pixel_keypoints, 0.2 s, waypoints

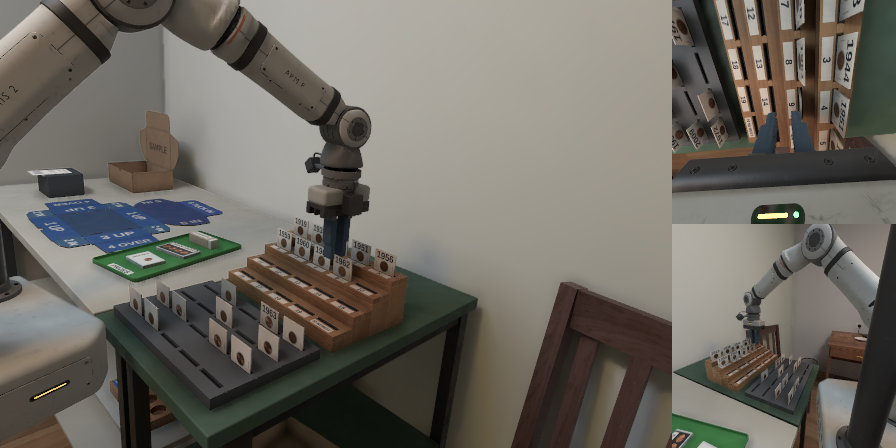R -2 48 852, -8 96 27, 73 -13 67, 17. Base. Camera 1238, 8 -96 -28

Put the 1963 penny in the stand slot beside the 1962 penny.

R479453454466555455482549457 B500500500
